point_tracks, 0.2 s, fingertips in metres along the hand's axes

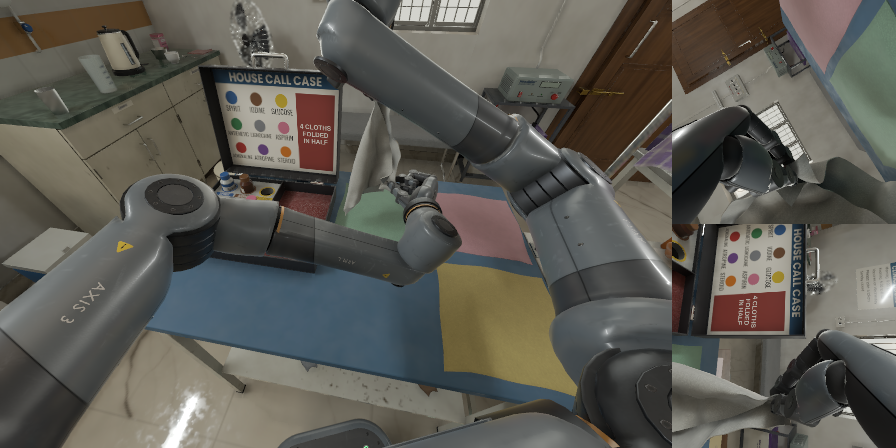R 74 -256 480, 54 27 80, -54 -61 58, 0, tips 15 36 124, 24 48 124, 6 47 125, -14 43 56. L 138 -90 572, -51 -47 72, -86 37 -36, 0, tips 17 -40 125, 24 -53 125, 6 -50 126, -14 -43 56. Base. Head -11 46. Camera 522, 0 -70 -72
0: (340.9, 36.9, 0.385)
1: (376.7, 92.2, 0.475)
2: (370.1, 89.0, 0.486)
3 thumb: (0.015, 0.036, 0.124)
4 index: (0.024, 0.048, 0.124)
5 middle: (0.006, 0.047, 0.125)
6 ring: (-0.014, 0.043, 0.056)
10: (436.7, 206.0, 0.486)
11: (391.5, 185.3, 0.569)
12: (398.2, 182.5, 0.576)
13 thumb: (0.017, -0.040, 0.125)
14 index: (0.024, -0.053, 0.125)
15 middle: (0.006, -0.050, 0.126)
16 ring: (-0.014, -0.043, 0.056)
base: (0.000, 0.000, 0.000)
head: (-0.200, 0.799)

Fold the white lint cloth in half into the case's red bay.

0: (345.0, 32.0, 0.394)
1: (375.9, 91.8, 0.485)
2: (369.7, 88.7, 0.496)
3 thumb: (0.018, 0.056, 0.118)
4 index: (0.023, 0.041, 0.121)
5 middle: (0.006, 0.040, 0.121)
6 ring: (-0.013, 0.043, 0.056)
10: (434.2, 205.8, 0.465)
11: (391.0, 186.3, 0.556)
12: (398.2, 184.0, 0.563)
13 thumb: (0.019, -0.059, 0.117)
14 index: (0.023, -0.044, 0.122)
15 middle: (0.006, -0.040, 0.120)
16 ring: (-0.013, -0.042, 0.057)
